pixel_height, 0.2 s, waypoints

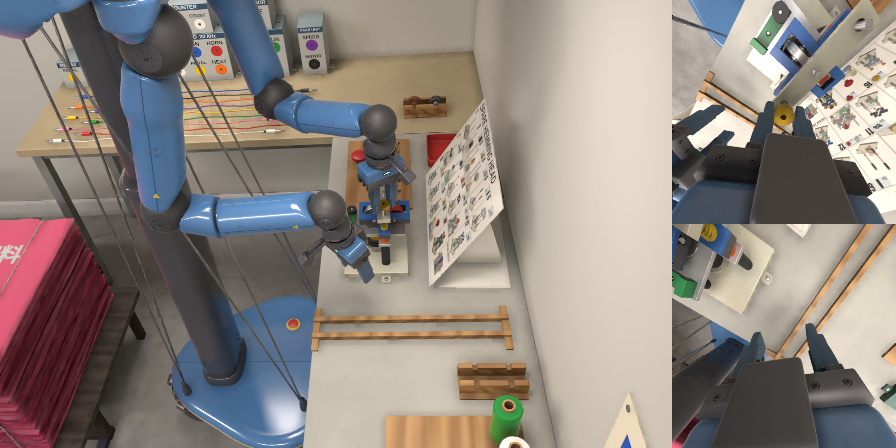R -48 1022 914, 20 97 17, 64 0 -77, 60. L 19 957 1048, 0 100 0, 89 0 45, 29. Base. Camera 1175, -6 69 72, 100 9 0

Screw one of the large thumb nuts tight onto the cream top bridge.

R356267153 L382204213500500500488 B500500500
